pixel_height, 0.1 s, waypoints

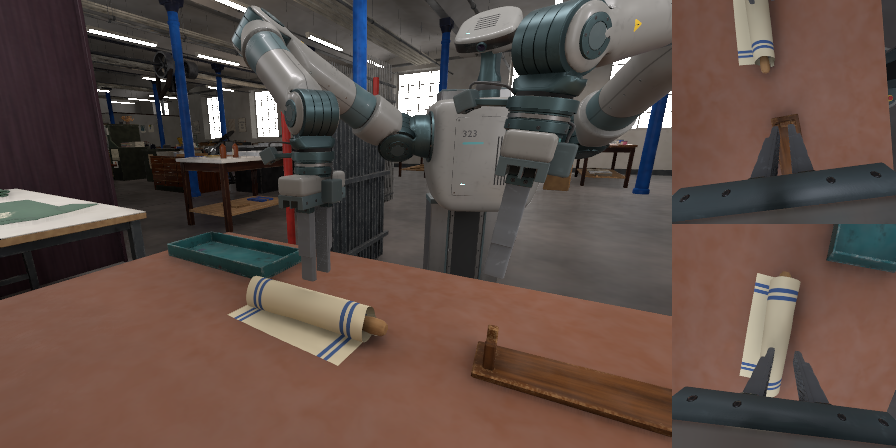R -37 219 544, 0 100 0, 51 0 86, 34. L 206 159 405, -12 99 7, 52 0 86, 16. Base. Camera 310, 0 25 97, 100 2 0

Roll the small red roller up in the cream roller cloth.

R321265090500500499500 L496263150500499500500 B500500500
